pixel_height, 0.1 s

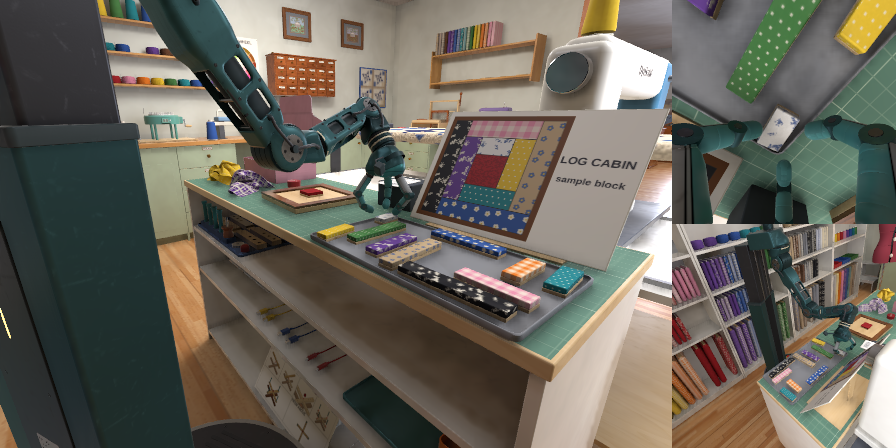R 118 230 810, 0 100 0, -69 0 72, 53, tips 0 -35 140, 29 17 139, -30 17 140. Base. Camera 261, 0 31 95, 100 1 0

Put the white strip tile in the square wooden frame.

R383215018500500500499t500500499i500500499m501500499 B500500500
